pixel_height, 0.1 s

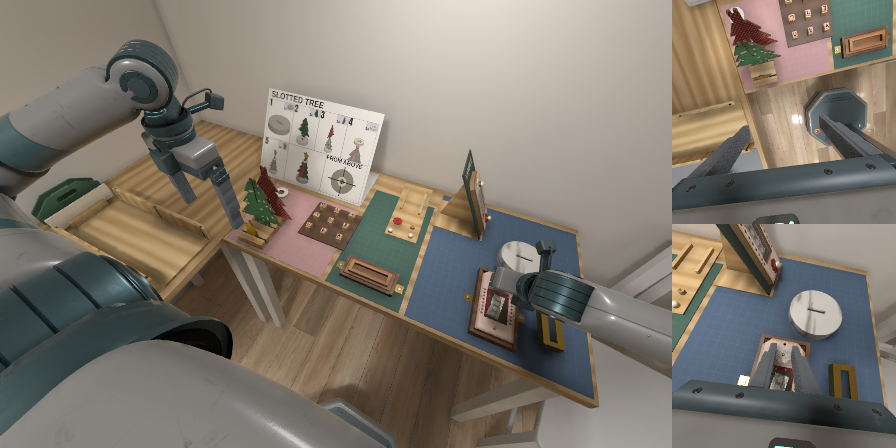R 430 627 344, 22 80 55, 93 0 -38, 27. L -257 406 389, 0 100 0, 86 0 -51, 128. Base. Camera 669, 0 76 65, 100 0 0

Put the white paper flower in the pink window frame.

R502279042500500500511 L211208262500500500500 B500500500
